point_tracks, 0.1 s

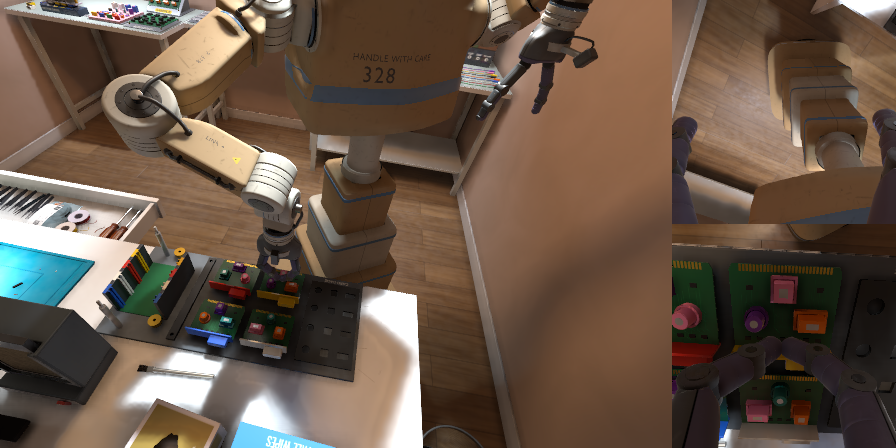R -129 122 716, -11 68 73, 99 17 -1, 0, tips 0 -9 145, 0 5 146. L 351 -227 615, -11 68 72, -92 21 -33, 126, tips 0 75 146, 0 -74 147. Base. Camera 689, 11 -68 -72
0: (278.4, 243.0, 0.629)
1: (275.4, 274.8, 0.716)
2: (283.8, 276.3, 0.715)
3: (0.000, -0.009, 0.145)
4: (0.000, 0.005, 0.146)
10: (546.7, 43.1, 0.528)
11: (482.6, 112.6, 0.591)
12: (536.2, 106.4, 0.639)
13: (0.000, 0.075, 0.146)
14: (0.000, -0.074, 0.147)
base: (0.000, 0.000, 0.000)

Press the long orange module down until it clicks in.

0: (283.4, 244.3, 0.634)
1: (280.0, 275.8, 0.721)
2: (288.4, 277.2, 0.721)
3: (0.000, -0.007, 0.144)
4: (0.000, 0.003, 0.145)
10: (546.8, 43.2, 0.528)
11: (482.7, 112.7, 0.591)
12: (536.2, 106.5, 0.639)
